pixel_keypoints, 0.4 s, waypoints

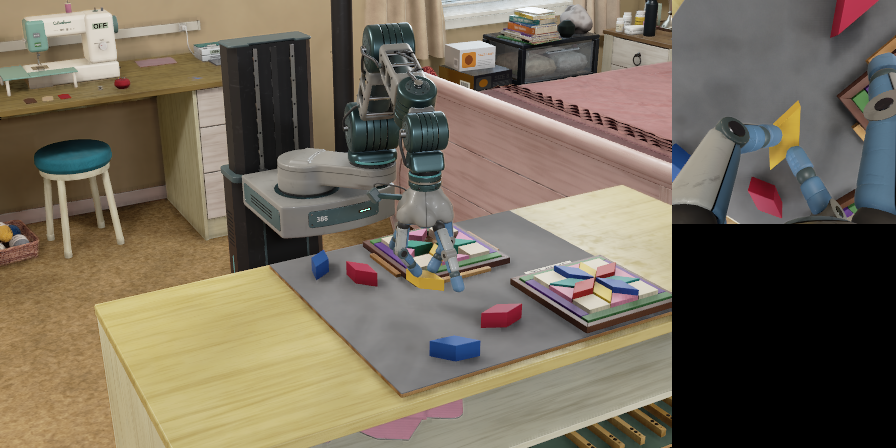R 167 79 1706, 3 93 37, 88 -20 42, 14, tips 0 -16 158, 109 0 150, 0 17 158, -110 0 149. Base. Camera 825, -3 -92 -38

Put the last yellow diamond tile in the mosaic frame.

R591441557585527560596525553t500505498i501500500m500494497r498500498 B501500500
